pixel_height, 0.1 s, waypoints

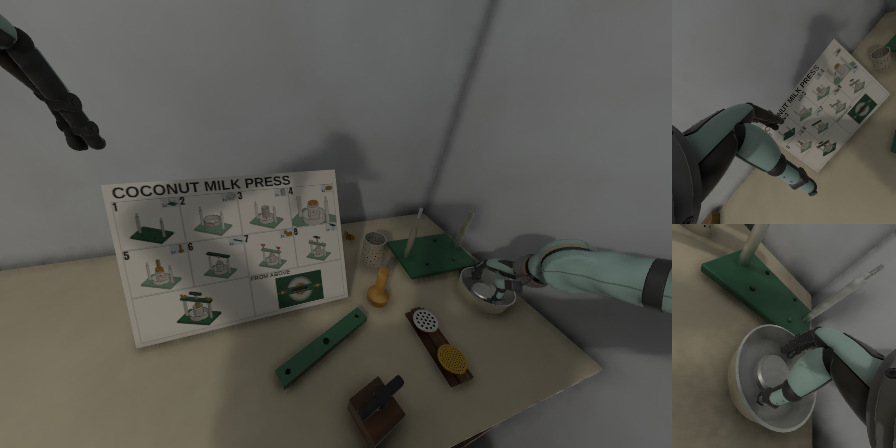R 397 428 368, 0 100 0, -4 0 100, 63, tips 13 2 105, 18 77 106, 3 78 105. L -201 61 152, 0 100 0, 20 0 -98, 81, tips 13 10 103, 18 -89 104, 3 -90 105. Base. Camera 452, 3 57 82, 100 -6 0

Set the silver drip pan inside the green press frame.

R482290014501500500493t500498500i500501500m500499500 L033155391 B500500500
